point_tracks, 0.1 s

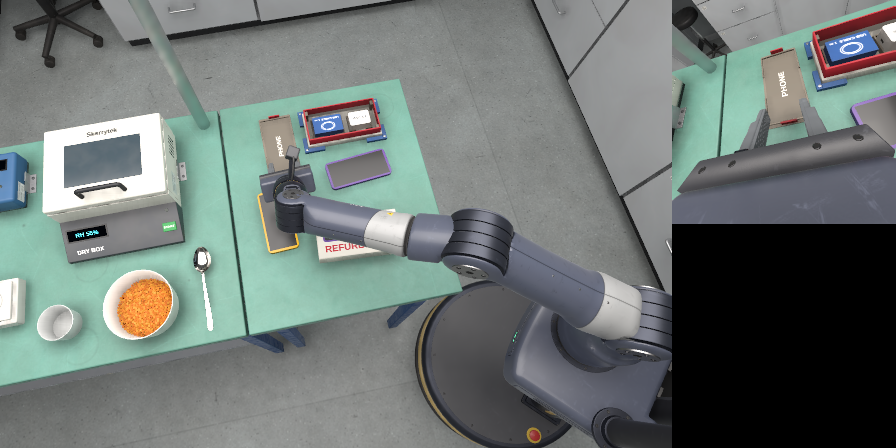R -122 -134 1026, -19 -49 85, 97 -24 8, 45. Base. Camera 977, -1 -33 -94
0: (287.7, 187.1, 0.924)
1: (269.0, 168.3, 1.024)
2: (296.3, 162.0, 1.029)
base: (0.000, 0.000, 0.000)

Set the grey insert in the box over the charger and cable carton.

0: (286.2, 191.3, 0.938)
1: (269.1, 172.5, 1.039)
2: (296.3, 167.2, 1.043)
